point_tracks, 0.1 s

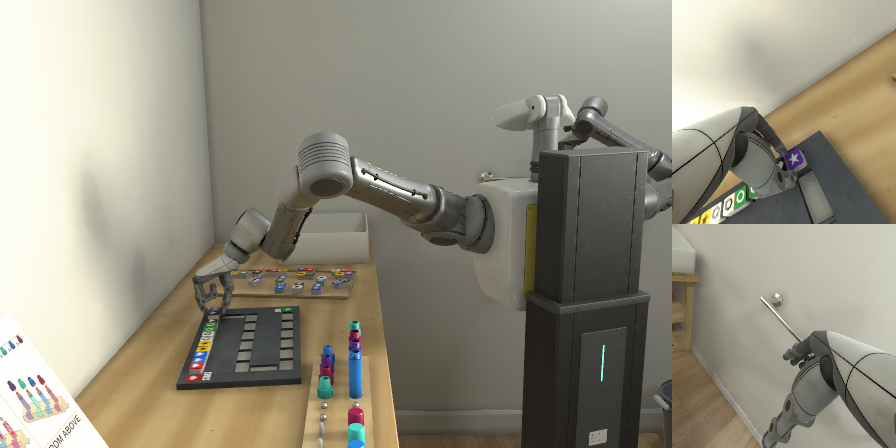R 740 -161 2107, 2 98 20, -30 -18 93, 104, tips 9 -10 133, 25 112 135, 7 113 135, -11 113 131. L -296 209 1560, 2 98 20, 100 -4 7, 11, tips 15 -31 134, 17 -68 135, 7 -49 67, -11 -47 60. Base. Camera 1349, -2 -98 -20
0: (563.5, 136.5, 2.082)
1: (574.1, 175.7, 2.049)
2: (550.1, 171.5, 2.164)
3: (0.009, -0.010, 0.133)
4: (0.025, 0.112, 0.135)
5: (0.007, 0.113, 0.135)
6: (-0.011, 0.113, 0.131)
10: (209.7, 261.4, 1.536)
11: (219.1, 309.1, 1.562)
12: (206.3, 309.7, 1.559)
13: (0.015, -0.031, 0.134)
14: (0.017, -0.068, 0.135)
15: (0.007, -0.049, 0.067)
16: (-0.011, -0.047, 0.060)
base: (0.000, 0.000, 0.000)

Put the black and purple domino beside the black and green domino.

0: (563.6, 136.5, 2.082)
1: (574.1, 175.8, 2.049)
2: (550.1, 171.4, 2.164)
10: (209.7, 263.2, 1.537)
11: (216.9, 311.0, 1.562)
12: (208.6, 311.4, 1.561)
13: (0.016, -0.046, 0.130)
14: (0.019, -0.053, 0.131)
base: (0.000, 0.000, -0.001)
